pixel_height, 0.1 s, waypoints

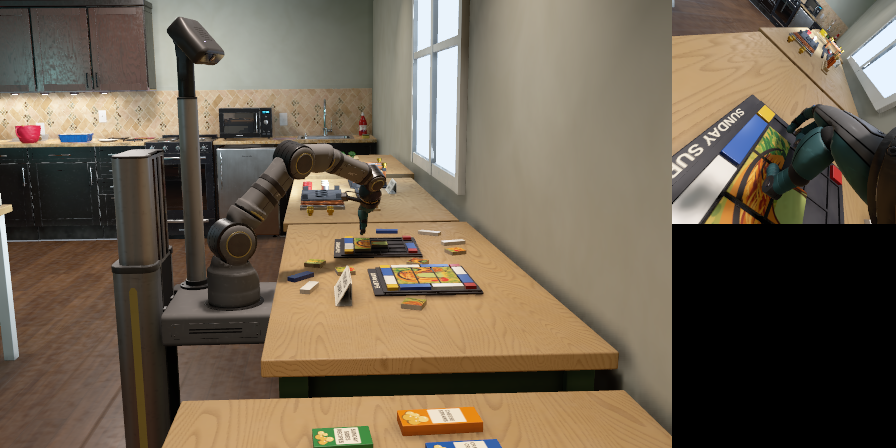R 74 432 2086, -10 99 0, 2 0 100, 34, tips 12 8 92, 13 71 93, 5 37 56. Base. Camera 476, 0 19 98, 100 1 0

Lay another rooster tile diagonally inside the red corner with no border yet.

R364234048499498500501t500500500i500499500m500499505
